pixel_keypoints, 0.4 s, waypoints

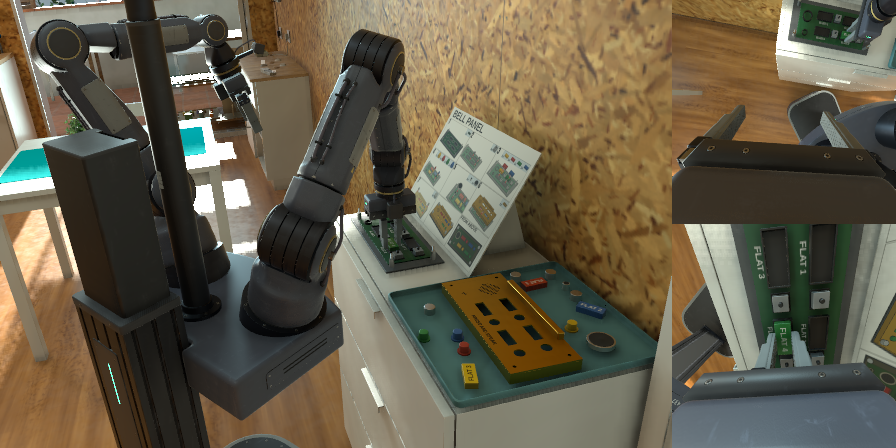R 131 41 1413, 7 90 43, 97 -16 18, 21. L -200 -245 1418, 35 80 49, 31 39 -87, 110. Base. Camera 1493, -7 -90 -43

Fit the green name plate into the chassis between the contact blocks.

R552454500543527499565522501 L393276500 B500500500
